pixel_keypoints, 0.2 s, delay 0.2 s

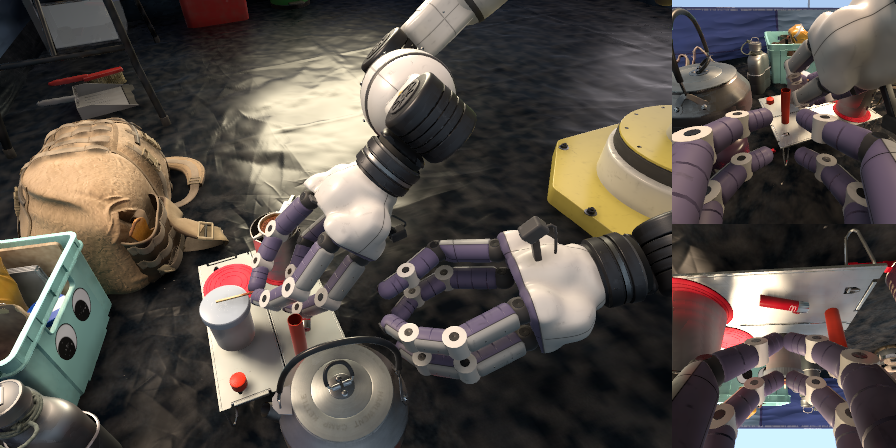R -91 104 630, -62 70 34, 30 62 -72, 0, tips 29 -12 234, 29 11 234, -29 14 235, -29 -11 234. L 91 127 555, -92 28 28, 2 -66 75, 30, tips 29 28 235, 29 -28 234, -29 -28 234, -29 28 234. Camera 652, -6 -75 -66

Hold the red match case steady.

R488510487439585488441599488t500502499i500498499m500496499r500504498 L654607500563614503567663497i500500500m500500500r500500500
